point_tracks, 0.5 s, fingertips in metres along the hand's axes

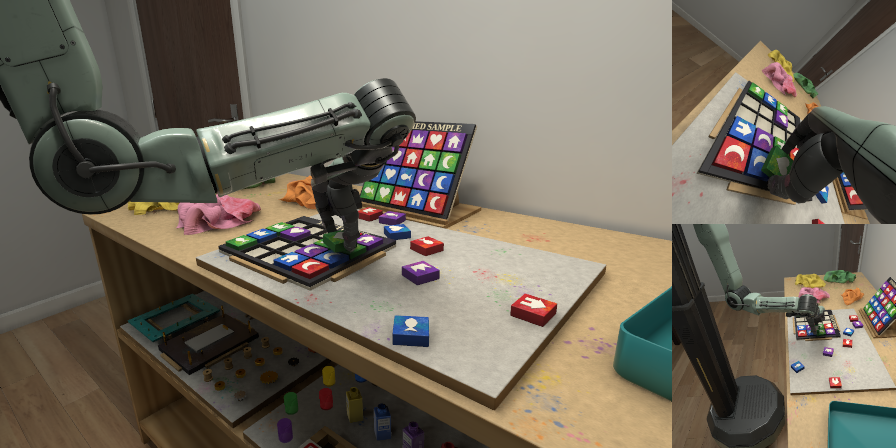R 7 18 774, 11 87 48, -50 -37 78, 24, tips 20 26 149, 20 86 150, 8 53 80, -13 49 72. Base. Camera 348, -5 -94 -33
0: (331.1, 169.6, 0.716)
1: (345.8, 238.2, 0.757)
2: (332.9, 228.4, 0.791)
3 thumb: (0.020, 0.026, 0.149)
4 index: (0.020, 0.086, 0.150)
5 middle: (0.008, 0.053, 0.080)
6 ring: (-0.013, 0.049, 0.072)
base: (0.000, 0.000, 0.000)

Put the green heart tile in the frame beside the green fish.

0: (261.7, 170.0, 0.758)
1: (271.8, 232.3, 0.812)
2: (262.6, 226.2, 0.830)
3 thumb: (0.020, 0.032, 0.148)
4 index: (0.020, 0.081, 0.149)
5 middle: (0.008, 0.053, 0.081)
